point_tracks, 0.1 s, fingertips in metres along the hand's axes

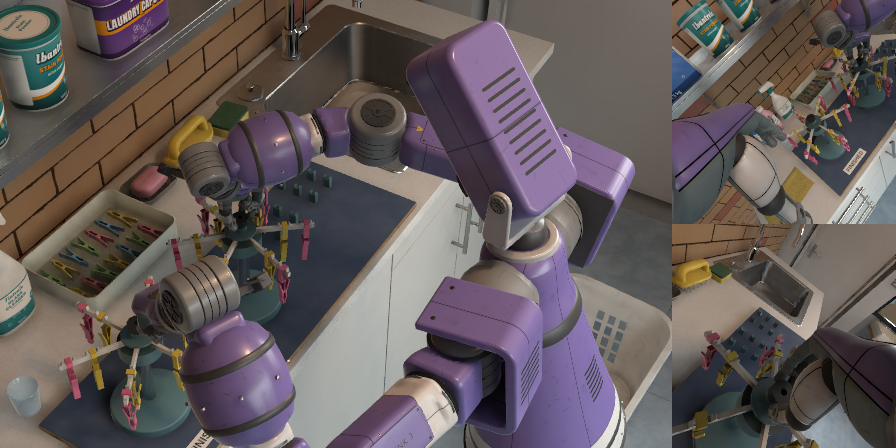R -172 -10 1845, -1 73 68, 50 -59 64, 24, tips 15 27 124, 24 66 125, 6 66 125, -10 42 56. L -205 157 1340, -1 73 68, 62 54 -57, 90, tips 15 6 124, 23 -99 125, 6 -99 125, -10 -40 66. Base. Camera 1477, 1 -73 -68
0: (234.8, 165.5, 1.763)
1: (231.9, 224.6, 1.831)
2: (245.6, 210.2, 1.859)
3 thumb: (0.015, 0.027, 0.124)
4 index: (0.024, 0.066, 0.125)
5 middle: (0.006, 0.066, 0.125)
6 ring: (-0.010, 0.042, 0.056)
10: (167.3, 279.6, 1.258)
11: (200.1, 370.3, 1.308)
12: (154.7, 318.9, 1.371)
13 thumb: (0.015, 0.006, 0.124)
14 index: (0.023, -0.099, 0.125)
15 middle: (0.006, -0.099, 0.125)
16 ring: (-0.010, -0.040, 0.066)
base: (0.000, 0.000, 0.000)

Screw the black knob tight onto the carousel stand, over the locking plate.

0: (234.7, 165.9, 1.764)
1: (234.2, 222.4, 1.837)
2: (243.2, 212.9, 1.855)
3 thumb: (0.016, 0.036, 0.122)
4 index: (0.023, 0.060, 0.124)
5 middle: (0.006, 0.062, 0.124)
6 ring: (-0.010, 0.043, 0.056)
10: (167.5, 279.5, 1.258)
11: (200.3, 370.2, 1.308)
12: (154.8, 318.8, 1.371)
14 index: (0.024, -0.099, 0.126)
15 middle: (0.006, -0.100, 0.126)
16 ring: (-0.010, -0.041, 0.066)
